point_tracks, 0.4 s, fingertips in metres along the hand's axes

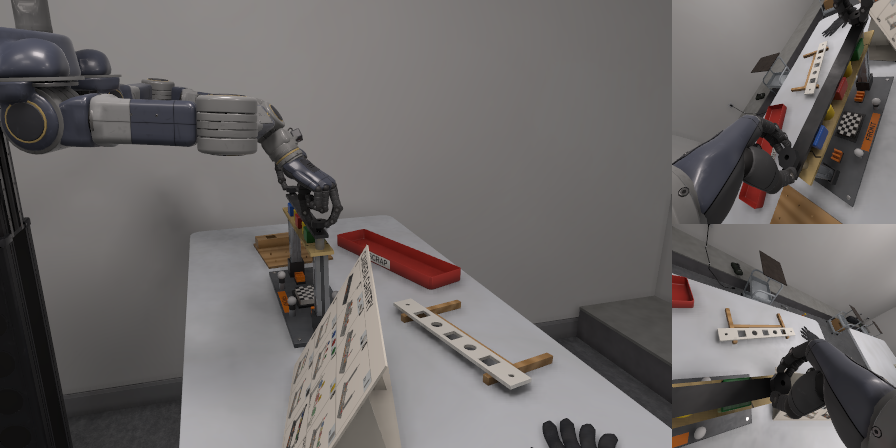R -36 -9 1125, 2 96 28, 94 8 -34, 27, tips 16 25 124, 23 67 125, 6 68 125, -10 40 64, -21 39 58. L -123 -106 1450, 2 96 29, -94 -8 34, 27, tips 14 -27 124, 24 -70 125, 6 -69 125, -10 -40 64, -21 -39 58. Base. Camera 1340, -2 -96 -29
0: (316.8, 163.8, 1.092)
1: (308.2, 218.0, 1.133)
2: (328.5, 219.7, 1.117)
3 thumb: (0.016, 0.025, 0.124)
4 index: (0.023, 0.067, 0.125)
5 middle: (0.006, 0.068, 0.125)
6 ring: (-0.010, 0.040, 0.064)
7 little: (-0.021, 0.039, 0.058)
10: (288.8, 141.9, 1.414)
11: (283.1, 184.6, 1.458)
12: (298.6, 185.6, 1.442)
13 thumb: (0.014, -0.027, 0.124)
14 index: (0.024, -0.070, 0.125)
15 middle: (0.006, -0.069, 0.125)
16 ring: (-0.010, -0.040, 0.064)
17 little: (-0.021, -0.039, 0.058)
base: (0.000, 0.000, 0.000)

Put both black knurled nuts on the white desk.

0: (316.8, 163.5, 1.090)
1: (310.9, 219.1, 1.121)
2: (325.5, 218.1, 1.126)
3 thumb: (0.015, 0.039, 0.121)
4 index: (0.023, 0.061, 0.124)
5 middle: (0.006, 0.061, 0.123)
6 ring: (-0.010, 0.040, 0.061)
7 little: (-0.021, 0.040, 0.055)
10: (288.6, 141.9, 1.413)
11: (284.8, 185.4, 1.446)
12: (296.1, 184.7, 1.451)
13 thumb: (0.017, -0.043, 0.119)
14 index: (0.023, -0.061, 0.123)
15 middle: (0.006, -0.060, 0.123)
16 ring: (-0.010, -0.040, 0.060)
17 little: (-0.020, -0.040, 0.054)
